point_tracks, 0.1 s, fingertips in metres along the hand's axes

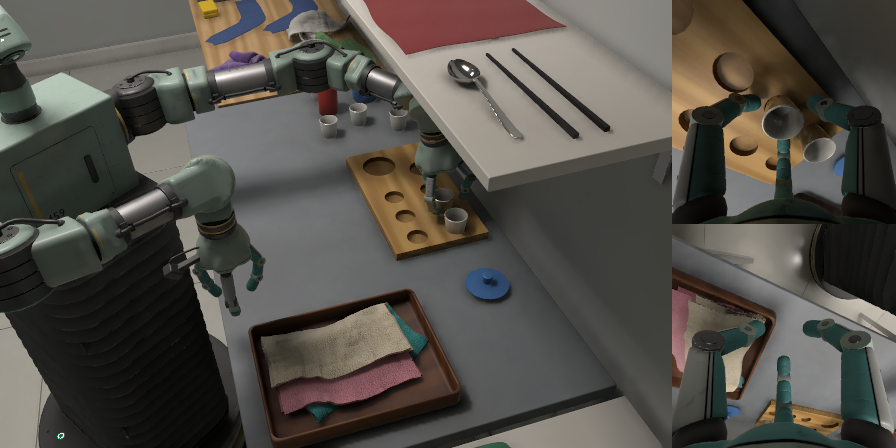R -174 119 1088, 6 76 65, -17 -63 76, 50, tips 0 -33 147, 29 16 146, -29 17 146. L 229 -57 1358, 21 74 64, 98 -16 -14, 60, tips 0 38 147, 33 -19 147, -33 -19 147. Base. Camera 899, -6 -76 -65
0: (220.5, 240.9, 1.010)
1: (234.0, 308.3, 1.061)
2: (232.1, 278.7, 1.114)
3 thumb: (0.000, -0.033, 0.147)
4 index: (0.029, 0.016, 0.146)
5 middle: (-0.029, 0.017, 0.146)
10: (436.6, 150.3, 1.282)
11: (461.8, 193.1, 1.352)
12: (424.2, 199.3, 1.364)
13 thumb: (0.000, 0.038, 0.147)
14 index: (0.033, -0.019, 0.147)
15 middle: (-0.033, -0.019, 0.147)
base: (0.000, 0.000, 0.000)

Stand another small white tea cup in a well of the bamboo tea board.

0: (220.5, 241.0, 1.010)
1: (233.9, 308.4, 1.061)
2: (232.0, 278.6, 1.114)
3 thumb: (0.000, -0.033, 0.146)
4 index: (0.028, 0.016, 0.146)
10: (436.6, 148.9, 1.278)
11: (461.9, 191.9, 1.349)
12: (424.1, 198.0, 1.361)
